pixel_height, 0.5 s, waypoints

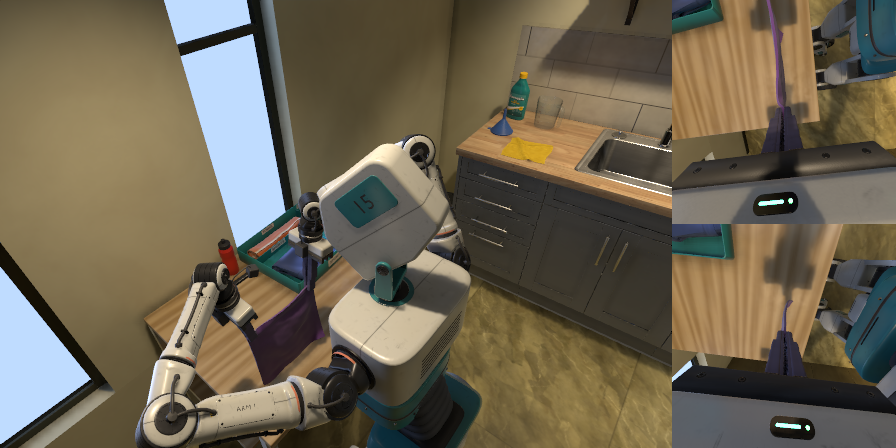R -138 862 819, -12 98 -13, 76 1 -66, 3. L -284 862 651, 11 98 14, 75 2 -66, 3. Base. Camera 1132, -4 62 79, 100 7 0

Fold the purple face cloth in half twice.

R304288231506500507497 L245338230505499506497 B500500500
